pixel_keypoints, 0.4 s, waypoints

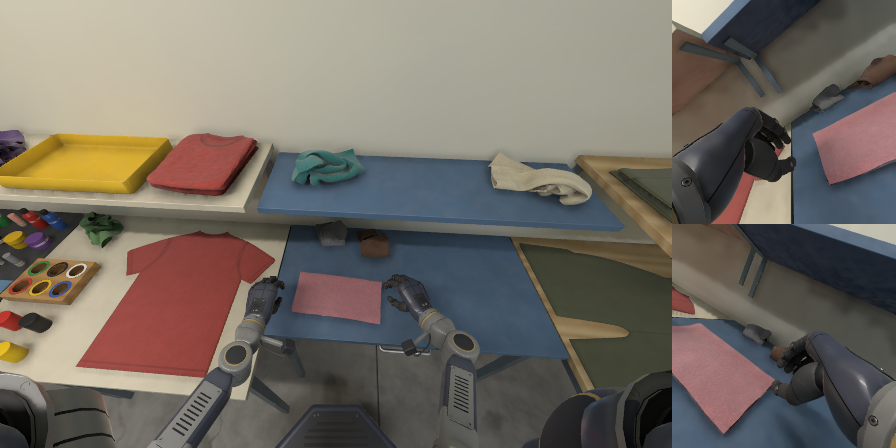R 160 204 738, -37 17 91, -17 -98 11, 20, tips 16 29 124, 21 64 125, 4 64 125, -13 65 122, -28 67 110. L -168 206 736, 11 12 99, -4 99 -12, 20, tips 15 -29 124, 21 -65 126, 4 -65 125, -13 -65 122, -28 -66 109. Base. Head 0 48. Camera 1567, 0 -67 -74

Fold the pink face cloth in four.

R579606502554613501551588502i500501500m500500500r500500500l500500500 L427612501442614500443589502t500500500i500499500m500499500l500501500 B551479536 E500500
